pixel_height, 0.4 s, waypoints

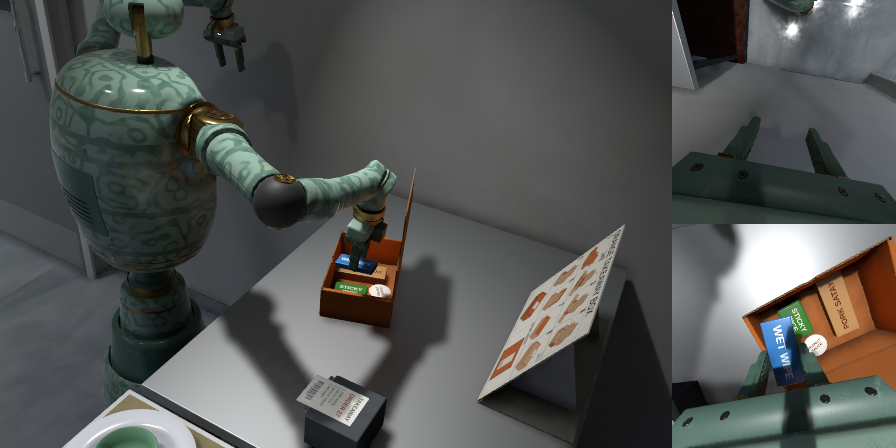R 99 835 1158, -9 99 4, 43 0 90, 39. L -275 631 1841, 13 98 15, -83 3 56, 64. Base. Camera 980, 3 54 84, 100 -6 0

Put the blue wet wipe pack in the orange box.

R364235128499470498497 L231063349 B500500500
